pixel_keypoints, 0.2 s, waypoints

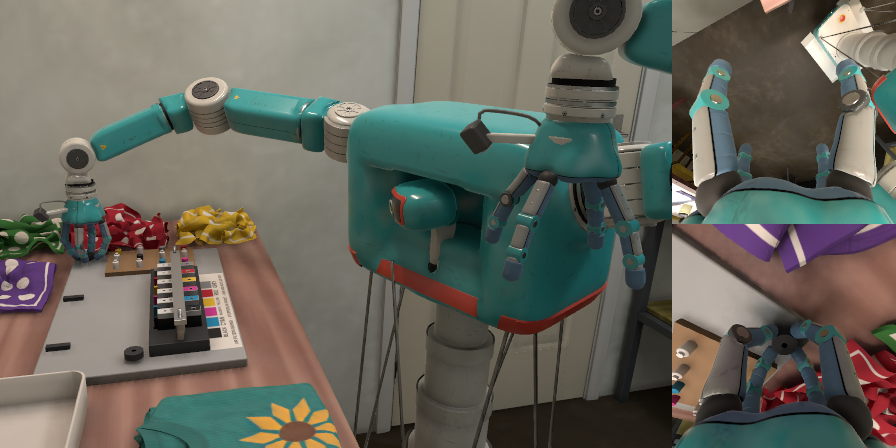R -534 65 1263, -3 96 29, -10 -29 95, 25, tips 0 -18 123, 19 0 123, 0 20 123, -19 0 123. L 210 27 558, -3 96 29, -64 -24 73, 126, tips 0 73 123, 73 0 123, 0 -73 123, -73 0 123. Base. Camera 488, 3 -95 -30

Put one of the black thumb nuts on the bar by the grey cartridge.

R247463500250547506254541494t500501499i496500500m500496500r503500500
